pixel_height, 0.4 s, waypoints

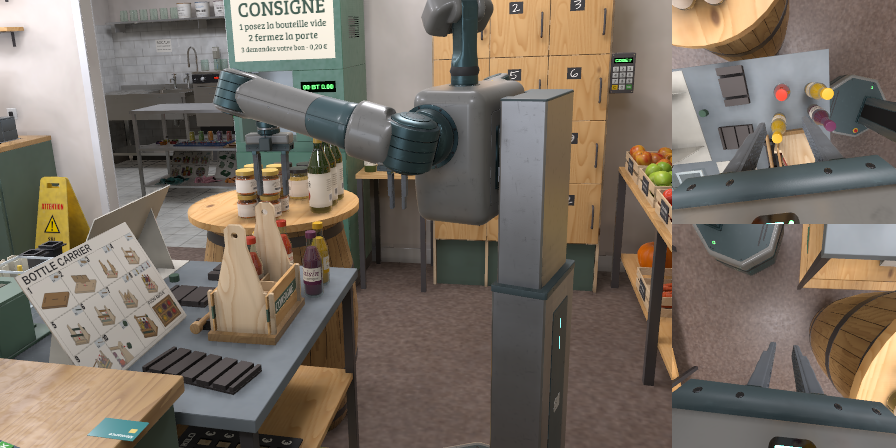R 184 570 2183, 0 100 0, -93 0 37, 30. L -201 431 1879, 0 100 -1, 97 0 -23, 66. Base. Camera 724, -1 28 96, 100 5 0

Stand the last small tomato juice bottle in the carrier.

R397204154500500500500 L279208227501500500500 B500500500
